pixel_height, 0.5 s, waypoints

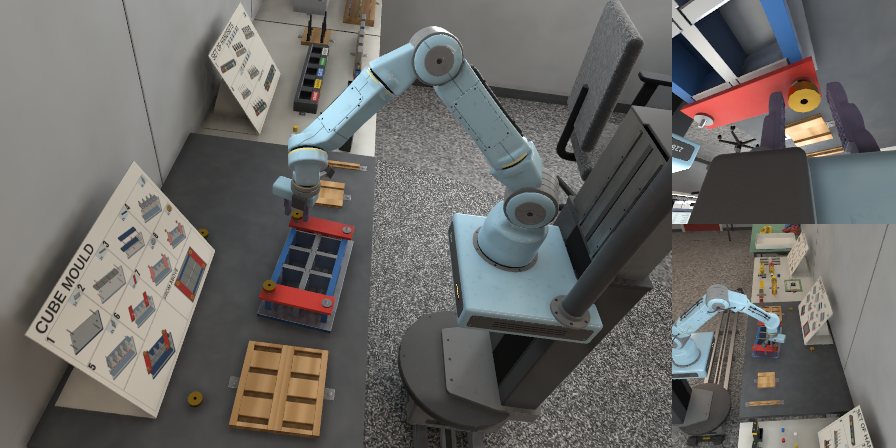R 1 833 835, 0 100 0, -92 0 38, 38. Base. Camera 928, 7 71 70, 100 -10 0

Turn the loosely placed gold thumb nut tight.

R302210095499377500500
